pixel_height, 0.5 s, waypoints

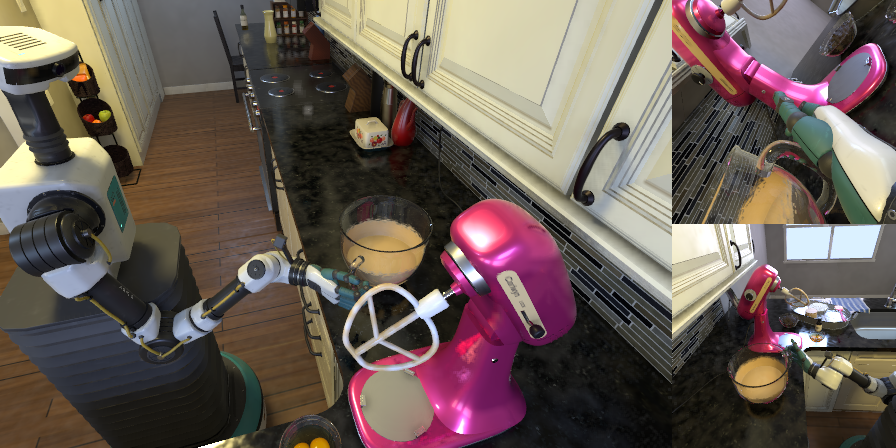R 67 601 584, 96 -11 27, 28 9 -95, 0, tips 65 96 80, 23 80 105, 5 84 111, -13 78 106, -31 68 91. Camera 730, 0 62 79, 100 0 0

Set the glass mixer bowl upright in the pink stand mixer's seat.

R368264128i500500500m500500500r500500501
